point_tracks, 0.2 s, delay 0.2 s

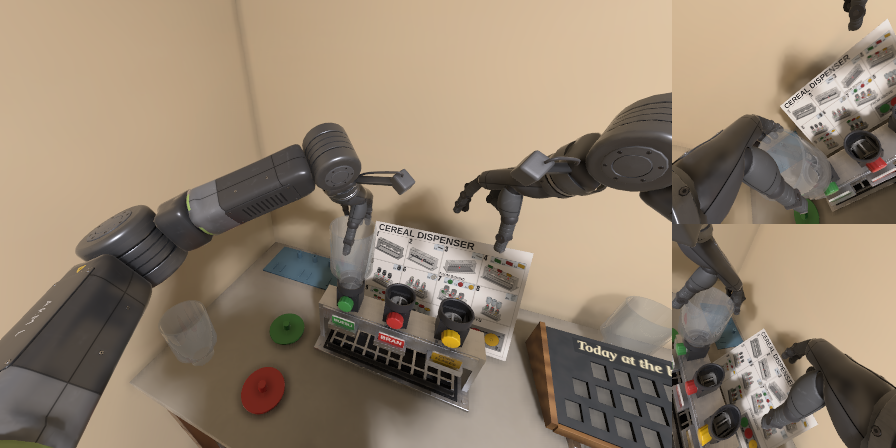R 257 0 443, -2 74 67, -24 -66 71, 89, tips 15 -6 125, 24 98 126, 6 99 126, -10 40 66, -22 39 59. L 45 20 531, -1 84 55, -39 50 -77, 96, tips 14 13 123, 21 -106 124, 4 -101 125, -12 -99 122, -27 -95 107. Base. Head 8 32. Camera 677, 0 -84 -54
0: (512.9, 162.1, 0.362)
1: (500.6, 244.9, 0.404)
2: (460.5, 204.3, 0.482)
3: (0.015, -0.006, 0.125)
4: (0.024, 0.098, 0.126)
5: (0.006, 0.099, 0.126)
6: (-0.010, 0.040, 0.066)
7: (-0.022, 0.039, 0.059)
10: (359.9, 180.4, 0.465)
11: (346.6, 248.1, 0.486)
12: (364.2, 219.2, 0.576)
13: (0.014, 0.013, 0.123)
14: (0.021, -0.106, 0.124)
15: (0.004, -0.101, 0.125)
16: (-0.012, -0.099, 0.122)
17: (-0.027, -0.095, 0.107)
base: (0.000, 0.000, 0.000)
head: (0.132, 0.555)

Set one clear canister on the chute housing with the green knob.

0: (515.8, 165.8, 0.364)
1: (503.2, 247.7, 0.406)
2: (462.9, 206.9, 0.484)
4: (0.024, 0.099, 0.126)
5: (0.006, 0.100, 0.126)
6: (-0.010, 0.041, 0.066)
7: (-0.021, 0.039, 0.059)
10: (360.1, 181.4, 0.466)
11: (347.3, 247.9, 0.490)
12: (363.8, 220.7, 0.574)
13: (0.014, 0.008, 0.124)
14: (0.021, -0.103, 0.125)
15: (0.004, -0.098, 0.126)
16: (-0.012, -0.098, 0.122)
